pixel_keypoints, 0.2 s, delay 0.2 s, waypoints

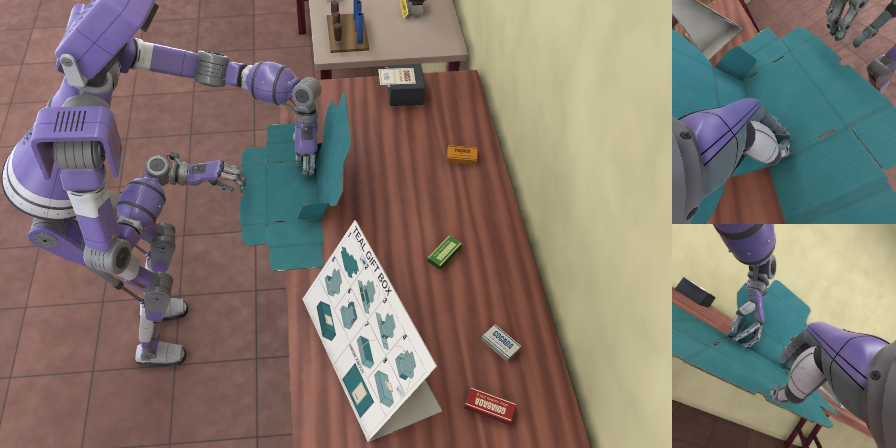R -289 -115 2086, 70 46 55, 71 -42 -57, 40, tips 15 19 124, 21 74 125, 4 74 125, -12 75 122. L -109 -207 2178, -11 34 93, -10 -94 34, 19, tips 18 -53 117, 22 -71 129, 5 -102 124, -13 -107 121. Base. Camera 2399, -2 -62 -79

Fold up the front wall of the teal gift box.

R370415525394453525409438523t500499500i500500500m500500500 L466374505463393504463404506t500493496i500506500m499496501r500500500 B501500500
